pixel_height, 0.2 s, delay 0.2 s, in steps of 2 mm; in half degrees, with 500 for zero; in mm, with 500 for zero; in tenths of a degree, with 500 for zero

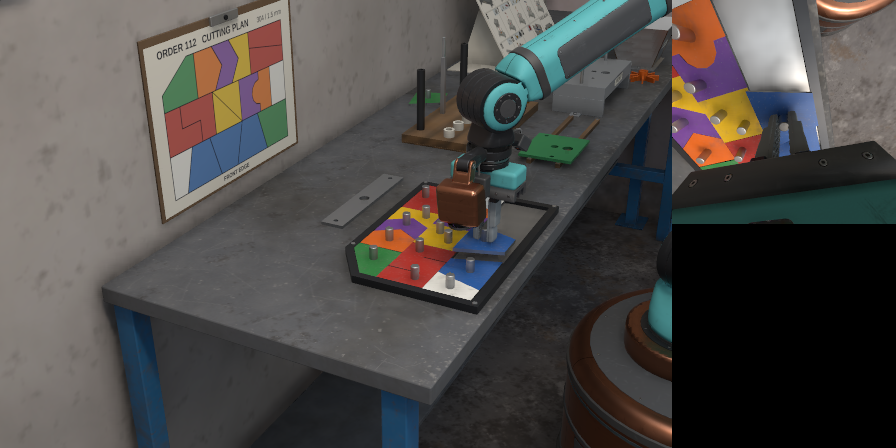R 220 641 1264, 0 100 0, 83 0 -55, 13. Base. Camera 1465, -2 44 90, 100 4 0

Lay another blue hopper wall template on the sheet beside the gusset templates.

R483240404500500500487 B500500500
